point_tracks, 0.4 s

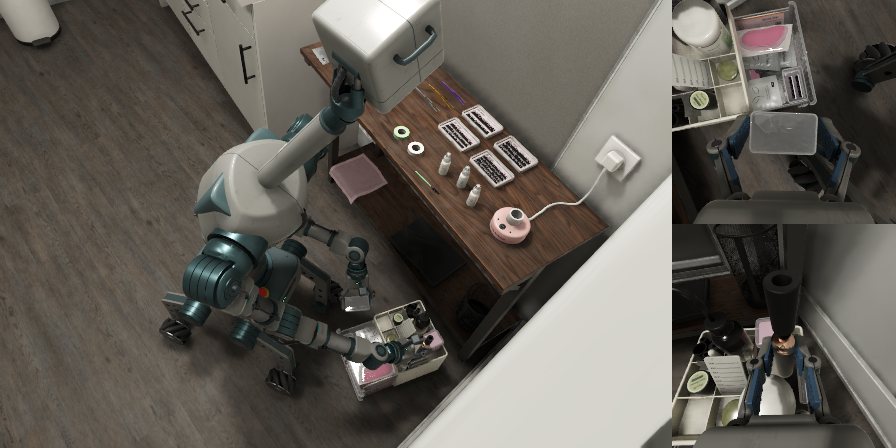R 290 402 1575, 80 3 60, 34 80 -49, 26. L 72 278 1639, 2 89 46, -99 7 -10, 84. Base. Camera 1772, 3 -55 -84
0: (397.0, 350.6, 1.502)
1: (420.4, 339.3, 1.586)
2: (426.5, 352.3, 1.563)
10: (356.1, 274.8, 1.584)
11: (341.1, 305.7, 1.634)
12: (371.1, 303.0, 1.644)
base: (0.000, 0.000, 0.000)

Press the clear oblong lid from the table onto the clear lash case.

0: (396.8, 349.3, 1.505)
1: (420.4, 338.9, 1.588)
2: (426.2, 351.1, 1.565)
10: (356.1, 274.9, 1.584)
11: (341.8, 305.7, 1.634)
12: (370.4, 303.1, 1.644)
